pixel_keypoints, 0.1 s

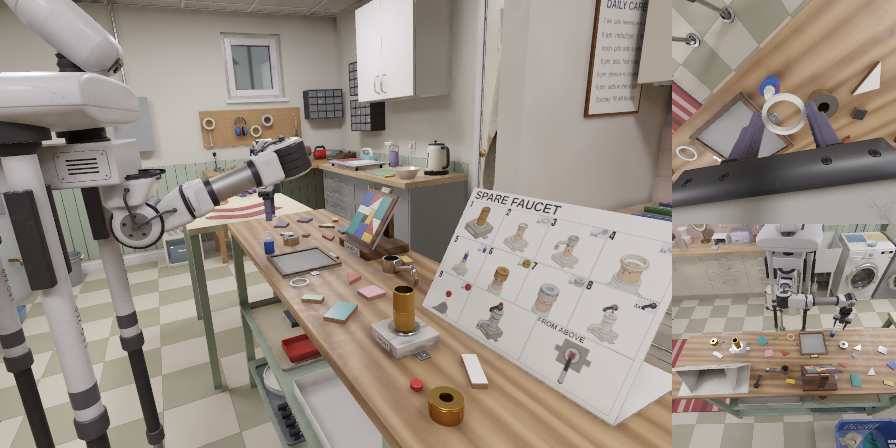R -224 -30 1330, 6 96 26, 1 -26 96, 52. Base. Camera 439, -6 -96 -26

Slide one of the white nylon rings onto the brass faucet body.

R437433458438490462442483456 B500500500
